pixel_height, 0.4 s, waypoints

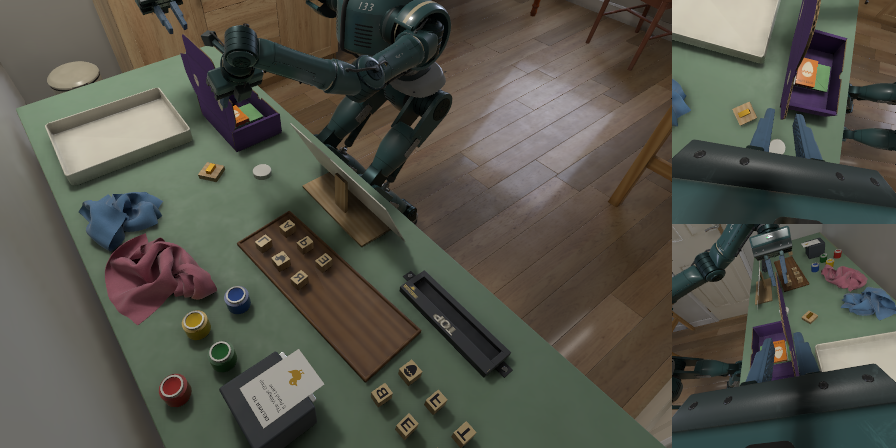R -416 526 1129, 52 47 -71, -81 0 -59, 28. L -253 594 900, -32 84 44, 81 1 59, 27. Base. Camera 788, -1 76 65, 100 1 0

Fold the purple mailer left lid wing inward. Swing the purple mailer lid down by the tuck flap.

R187044234500500500495 L229112132500499500495 B500500500
